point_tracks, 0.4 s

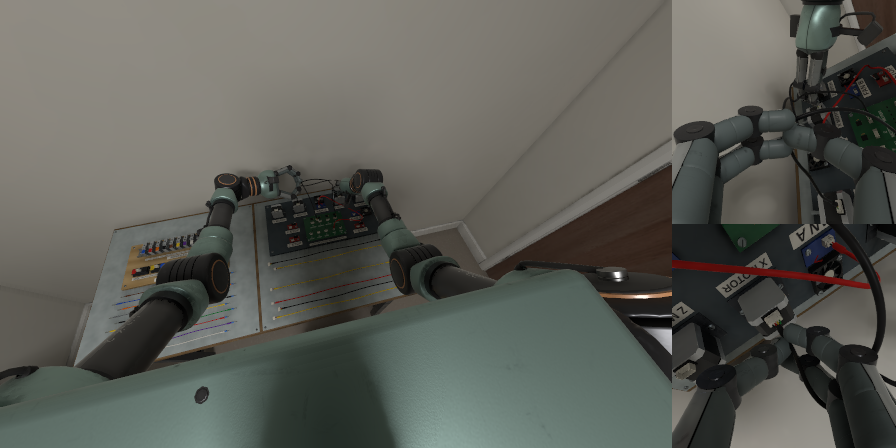R 22 -135 912, -33 0 94, -90 -30 -31, 0, tips 0 -2 146, 12 8 148, -12 2 147. L -123 -151 780, 83 -21 52, 16 98 13, 0, tips 0 8 129, 12 -1 130, -12 0 130. Base. Camera 812, 0 -51 -86
0: (352.3, 185.2, 0.798)
1: (342.6, 190.6, 0.915)
2: (338.3, 188.9, 0.908)
3: (0.000, -0.002, 0.146)
4: (0.012, 0.008, 0.148)
5: (-0.012, 0.002, 0.147)
10: (265.7, 183.7, 0.718)
11: (300.3, 182.6, 0.782)
12: (299.3, 176.8, 0.779)
13: (0.000, 0.008, 0.129)
14: (0.012, -0.001, 0.130)
15: (-0.012, 0.000, 0.130)
base: (0.000, 0.000, 0.000)

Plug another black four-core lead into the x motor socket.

0: (351.8, 183.9, 0.794)
1: (342.4, 189.8, 0.911)
2: (337.9, 188.1, 0.905)
3: (0.000, 0.008, 0.141)
4: (0.012, -0.004, 0.143)
5: (-0.012, -0.007, 0.143)
10: (266.0, 183.4, 0.720)
11: (300.5, 182.4, 0.784)
12: (299.5, 176.6, 0.781)
13: (0.000, -0.006, 0.119)
14: (0.012, 0.012, 0.121)
15: (-0.012, 0.012, 0.122)
